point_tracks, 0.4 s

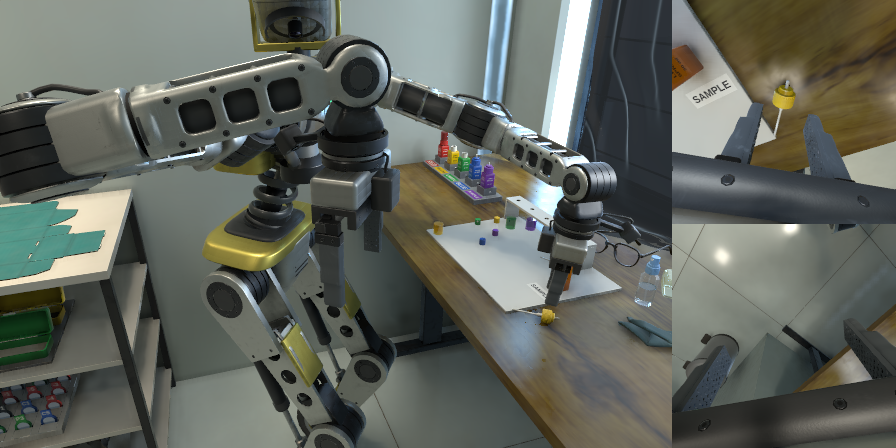R 22 46 546, 3 90 44, 38 -42 82, 110. L 384 118 868, -5 88 47, -41 41 -81, 41. Base. Camera 569, -3 -90 -44
0: (352.3, 161.7, 0.494)
1: (331.7, 296.0, 0.493)
2: (373.0, 238.6, 0.600)
10: (571.4, 230.6, 0.811)
11: (551.4, 299.1, 0.843)
12: (553.3, 281.0, 0.893)
base: (0.000, 0.000, 0.000)

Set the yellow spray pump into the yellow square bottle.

0: (352.3, 161.5, 0.494)
1: (331.7, 295.7, 0.493)
2: (373.0, 238.4, 0.600)
10: (571.1, 233.2, 0.813)
11: (551.6, 301.5, 0.845)
12: (553.3, 283.4, 0.895)
